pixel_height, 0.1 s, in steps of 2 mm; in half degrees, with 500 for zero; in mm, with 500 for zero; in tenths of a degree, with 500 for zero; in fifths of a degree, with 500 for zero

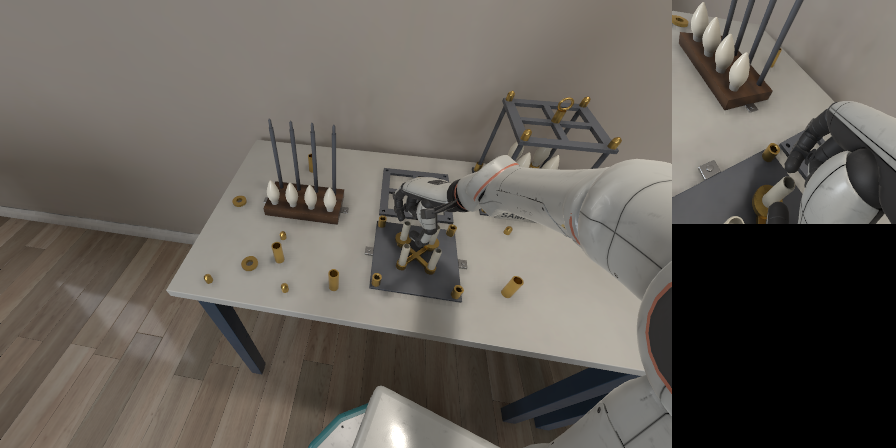R 180 595 494, -12 99 -1, -34 -3 94, 24, tips 24 35 154, 24 97 156, 9 64 91, -14 60 80, -32 59 73. Base. Head 27 49. Camera 1487, 0 76 65, 100 0 0

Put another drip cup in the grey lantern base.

R401221461499500500506t499496502i499505502m500498511r500498507l501498506
